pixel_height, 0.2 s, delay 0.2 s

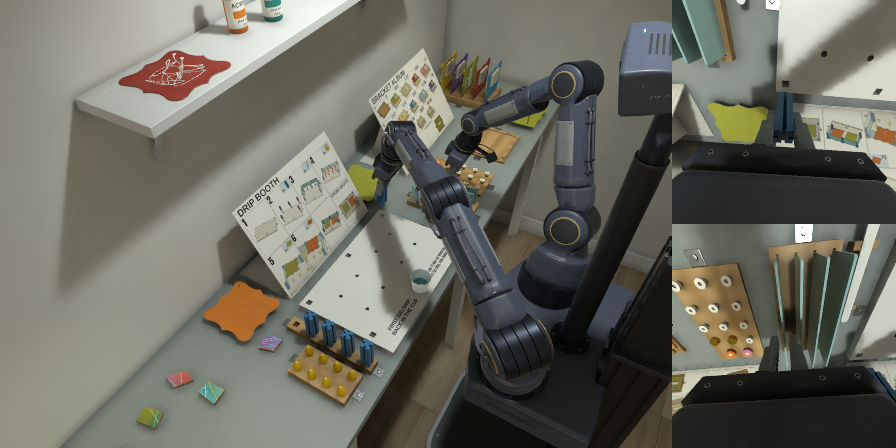R 301 1016 1257, -21 97 14, -55 0 -84, 14. L 78 989 1176, -22 97 14, -55 0 -83, 23. Base. Camera 1097, -4 69 72, 100 6 0

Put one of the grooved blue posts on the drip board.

R450174082 L381189103500500500477 B500500500
